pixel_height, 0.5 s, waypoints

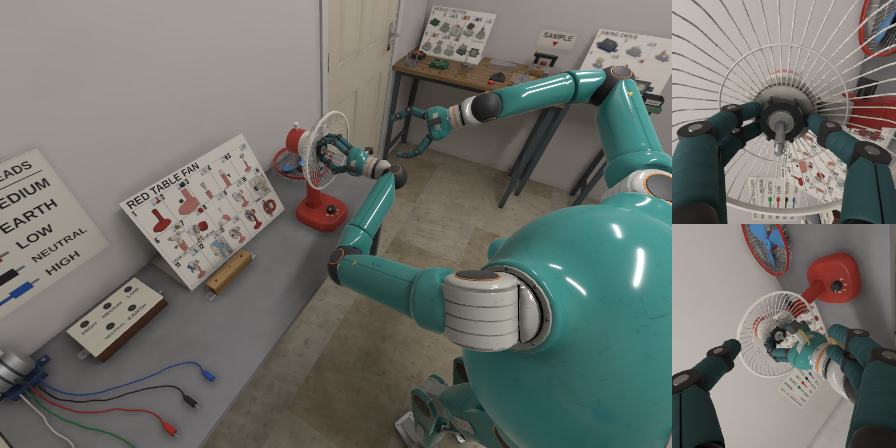R 193 470 821, -83 51 24, 24 71 -67, 89, tips 0 -54 146, 12 53 147, -12 52 147. L -24 525 824, -85 0 53, 0 100 -1, 45, tips 0 33 145, 12 -30 146, -12 -29 146. Base. Camera 796, 2 71 70, 100 -2 0

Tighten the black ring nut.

R397136326500500500501t500500500i500500500m500500500 L323150272540499476516t500507500i500493500m500491500 B500500500
